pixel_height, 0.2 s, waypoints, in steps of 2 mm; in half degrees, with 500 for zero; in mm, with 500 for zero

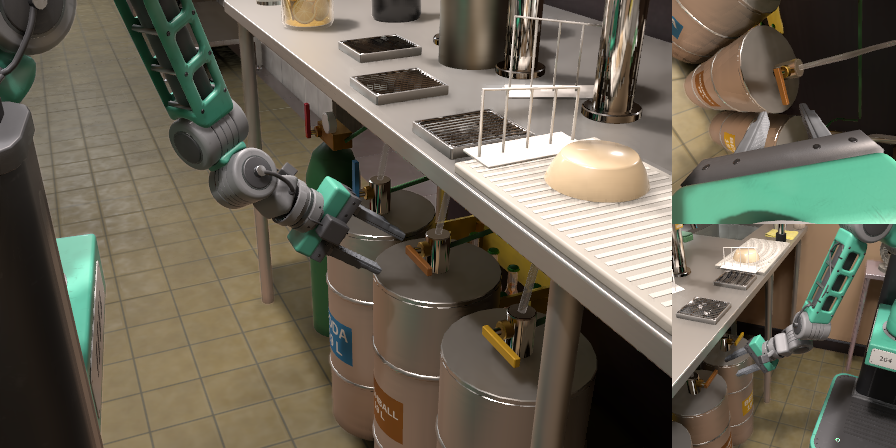R 57 571 1008, 75 60 28, 57 -80 20, 53. Camera 1174, -1 46 89, 100 3 0

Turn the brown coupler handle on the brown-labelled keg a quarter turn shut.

R381246304498500504500
